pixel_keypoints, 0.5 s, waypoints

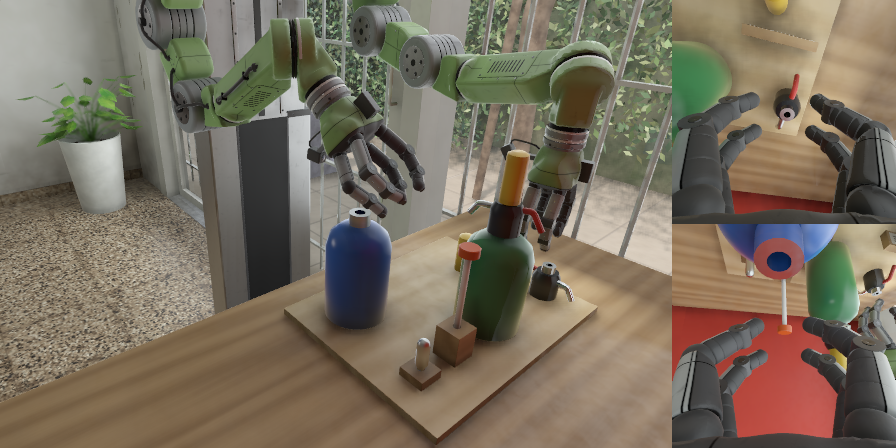R 85 -39 638, 58 81 -7, 58 -35 73, 36, tips 18 -26 146, 18 26 145, -18 26 145, -18 -26 145. L 341 14 783, -3 89 45, 64 -33 70, 48, tips 18 33 147, 18 -32 146, -18 -32 146, -18 32 146. Base. Camera 478, 2 -90 -44

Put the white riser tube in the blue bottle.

R510351500550467497572446503t500497501i500503501m500503501r500497501 L731444507721532507706557502t500500500i500499500m500499500r500501500 B500500500
